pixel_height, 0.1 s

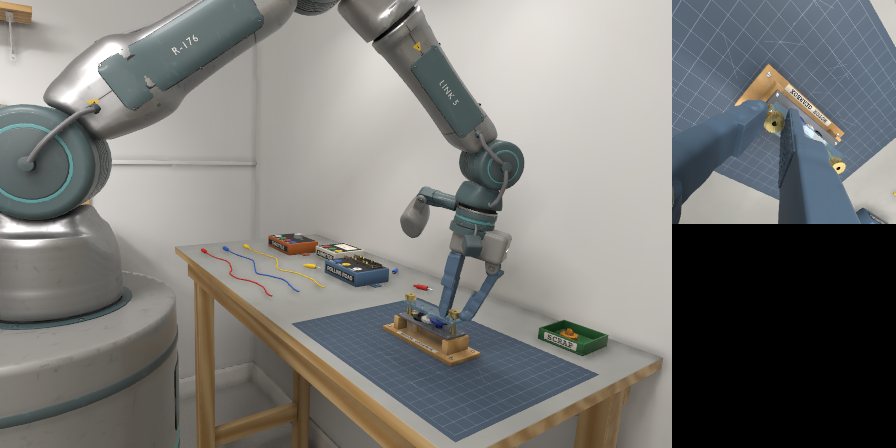R 200 266 734, -16 99 7, -85 -17 50, 18. Base. Camera 344, 1 17 98, 100 -4 0

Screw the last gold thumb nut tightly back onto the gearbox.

R450309076500564498482 B500500500
